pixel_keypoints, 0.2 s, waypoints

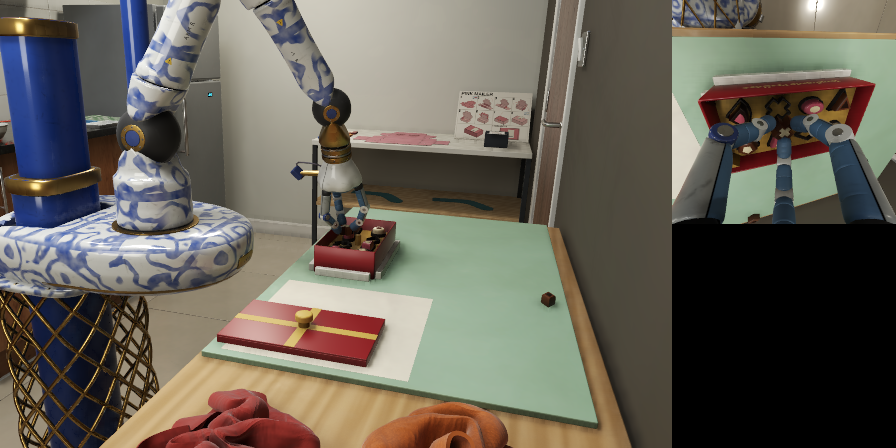R 18 -1 1150, 10 87 49, 72 -40 56, 21, tips 0 -19 147, 15 9 147, -16 10 147. Base. Camera 424, 2 -96 -29

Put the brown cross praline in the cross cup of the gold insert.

R500431509500511512509503505t500503499i497499498m505497498 B500500500
